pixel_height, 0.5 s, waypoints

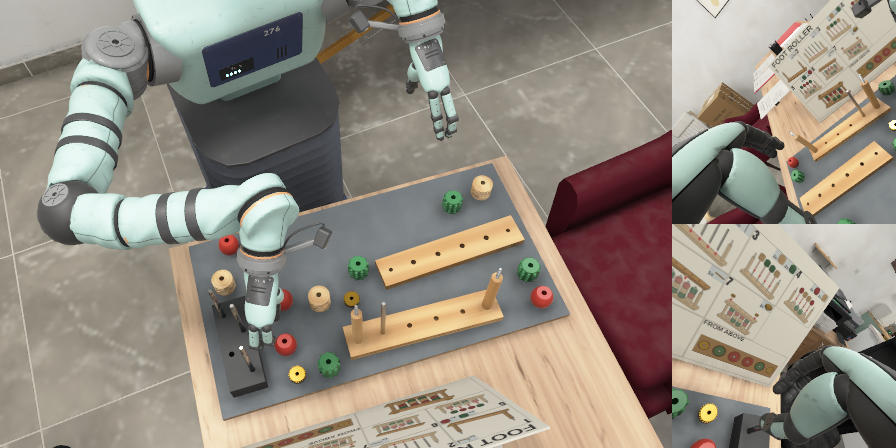R -141 887 348, 0 100 0, -23 0 -97, 22, tips 13 22 105, 18 56 105, 3 57 105. L 97 761 642, 0 100 0, -44 0 90, 81, tips 13 10 103, 18 -89 104, 3 -90 105. Camera 1077, -5 86 51, 100 5 0

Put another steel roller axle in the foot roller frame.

R237338185500504501501t500500500i500500500m500500500 L425110316500500500500
